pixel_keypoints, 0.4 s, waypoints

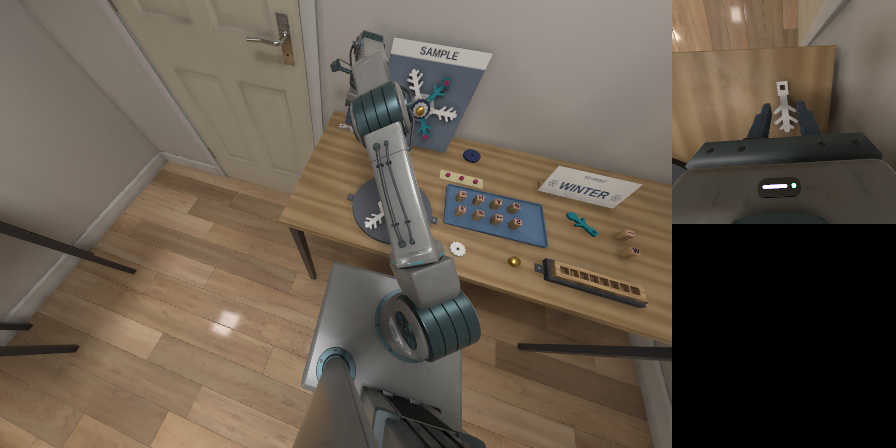R 51 -396 822, -18 40 90, 27 -86 44, 36. Base. Head 14 63. Camera 1407, 0 -45 -89

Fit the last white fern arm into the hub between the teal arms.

R516309553506358547510344546 B500500500
